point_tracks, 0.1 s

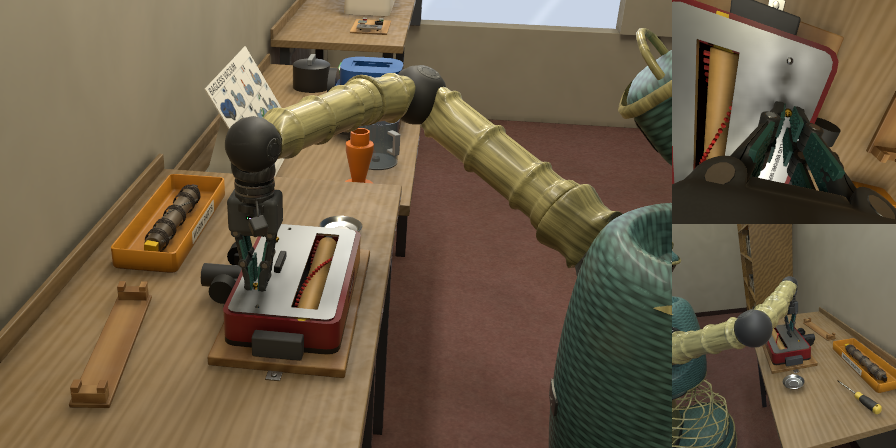R -130 84 1384, -1 90 44, -99 -7 12, 10. Camera 744, 2 -90 -44
0: (254.5, 208.4, 1.331)
1: (265.6, 274.3, 1.382)
2: (248.1, 272.9, 1.385)

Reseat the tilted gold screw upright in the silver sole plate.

0: (254.5, 208.7, 1.330)
1: (270.3, 275.0, 1.380)
2: (243.3, 272.8, 1.386)
